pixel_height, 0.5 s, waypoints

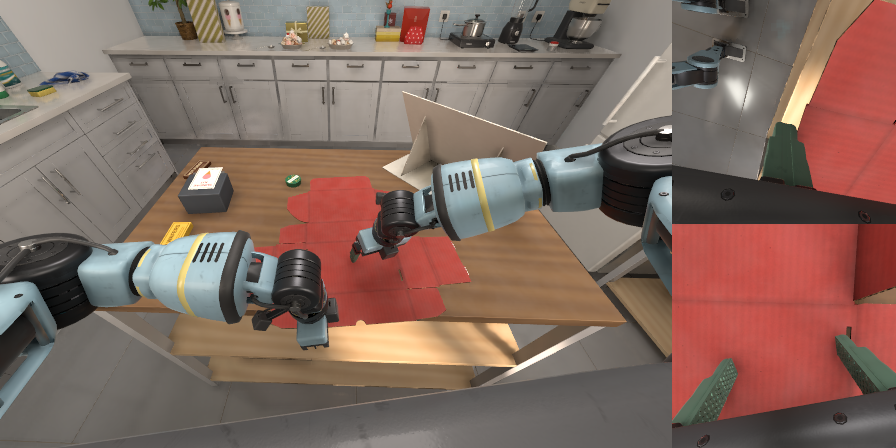R 97 517 397, -11 95 30, 95 0 33, 99. L -29 530 197, 14 99 0, -8 1 100, 0. Base. Head -7 46. Camera 534, 0 72 70, 100 0 0

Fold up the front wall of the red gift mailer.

R372254006499500500500 L321323022500500500500 B500500500
